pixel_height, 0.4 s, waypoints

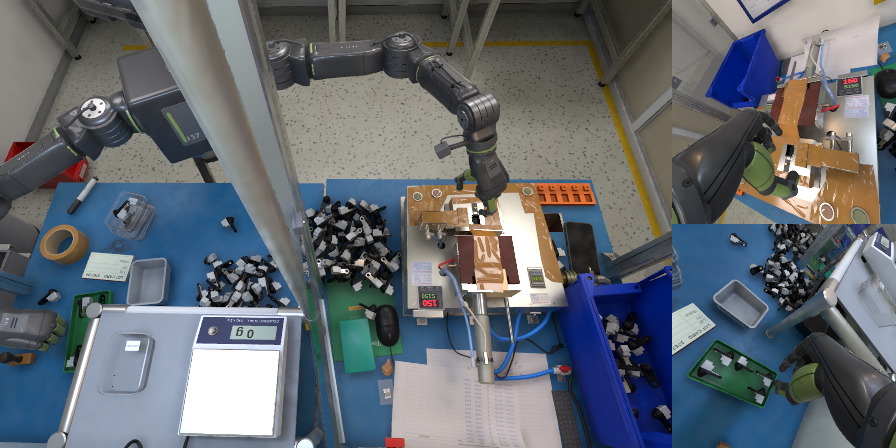R -654 838 130, -23 97 -8, 97 24 8, 6, tips 15 32 125, 15 62 126, 6 43 75, -10 40 66, -21 39 59. L 295 803 422, -9 100 2, -57 -7 82, 41, tips 15 -9 116, 15 -85 117, 6 -43 74, -10 -41 65, -21 -39 59. Base. Camera 1014, -3 91 41, 100 3 0

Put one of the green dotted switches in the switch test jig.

R065363083502491505500t500500499i500500500m500500500r500500500l500500500 L469199211t500500500i499501500m500500500r500500500l500500500 B500500500
